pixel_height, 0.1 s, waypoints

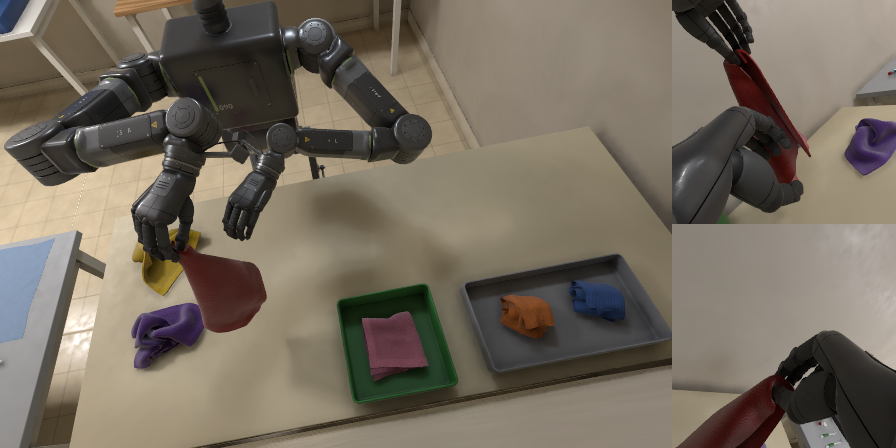R -332 503 247, -17 87 -47, -30 -50 -81, 1, tips 15 42 122, 21 59 125, 4 58 125, -12 52 122, -28 54 109. L -295 659 380, -36 83 -44, 30 54 78, 40, tips 15 -19 124, 21 -74 126, 4 -74 126, -12 -75 122, -27 -76 110. Base. Camera 910, -9 87 49, 99 10 0

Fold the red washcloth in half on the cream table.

R176250407500500500499t504522489i499483493m500491496r500500500l500501500 L235226253488517481499t500500500i500501500m500501499r500500500l500500500 B500500500
